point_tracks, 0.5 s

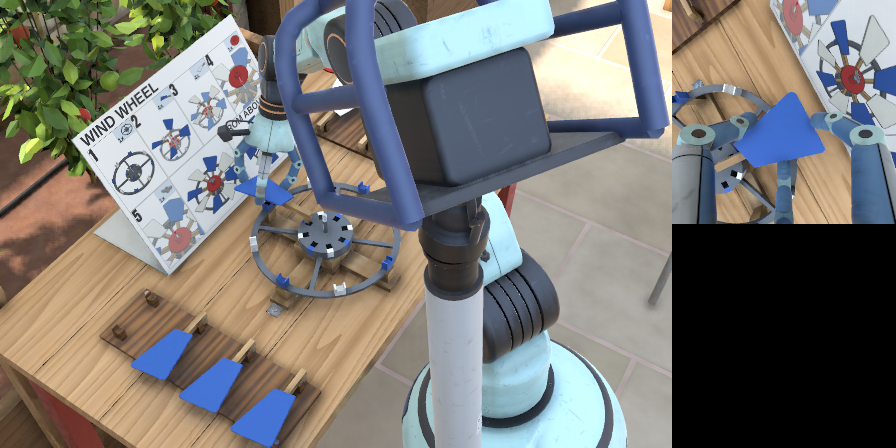R -135 -70 1477, -19 83 53, 4 -53 85, 69, tips 0 -42 146, 36 21 146, -37 22 146. Base. Camera 1157, -2 -66 -75
0: (271.3, 127.1, 1.414)
1: (258.7, 197.2, 1.439)
2: (264.4, 173.5, 1.515)
3: (0.000, -0.042, 0.146)
4: (0.036, 0.021, 0.146)
5: (-0.037, 0.022, 0.146)
base: (0.000, 0.000, 0.000)

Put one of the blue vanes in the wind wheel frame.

0: (270.9, 129.9, 1.418)
1: (259.7, 197.9, 1.450)
2: (264.1, 178.1, 1.512)
3: (0.000, -0.037, 0.146)
4: (0.031, 0.018, 0.145)
5: (-0.032, 0.017, 0.145)
